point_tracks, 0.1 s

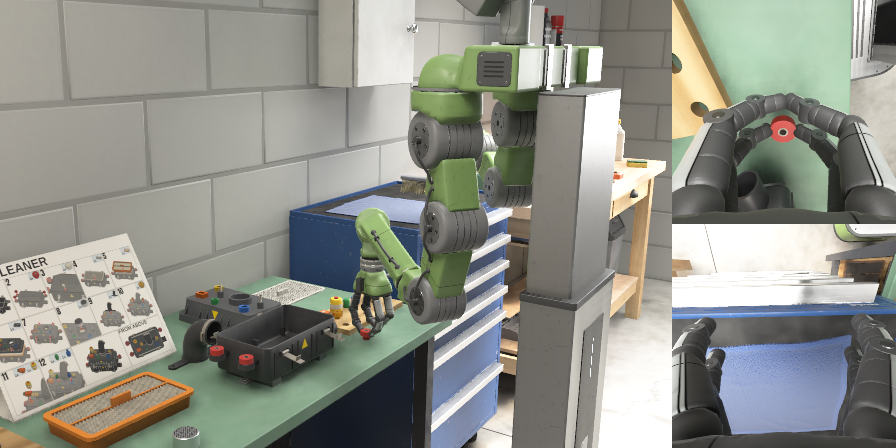R 352 -109 2328, 0 97 22, -56 18 -81, 126, tips 18 -74 147, 18 74 147, -18 74 147, -18 -74 147. L 87 252 1862, 0 97 23, 66 17 -73, 0, tips 18 6 142, 18 -5 141, -18 -19 146, -18 18 146. Base. Camera 1480, 1 -97 -23
0: (452.7, 147.4, 2.301)
1: (461.5, 183.5, 2.387)
2: (440.3, 190.5, 2.269)
3: (0.018, -0.074, 0.147)
4: (0.018, 0.074, 0.147)
5: (-0.018, 0.074, 0.147)
6: (-0.018, -0.074, 0.147)
10: (371.4, 279.7, 1.835)
11: (373.7, 328.2, 1.855)
12: (368.0, 326.0, 1.870)
13: (0.018, 0.006, 0.142)
14: (0.018, -0.005, 0.141)
15: (-0.018, -0.019, 0.146)
16: (-0.018, 0.018, 0.146)
base: (0.000, 0.000, 0.000)

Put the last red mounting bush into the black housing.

0: (452.7, 147.4, 2.301)
1: (461.5, 183.4, 2.387)
2: (440.3, 190.5, 2.269)
10: (364.0, 267.2, 1.830)
11: (366.5, 316.0, 1.850)
12: (360.8, 313.8, 1.865)
13: (0.018, 0.005, 0.141)
14: (0.018, -0.003, 0.140)
15: (-0.018, -0.001, 0.139)
16: (-0.018, 0.000, 0.139)
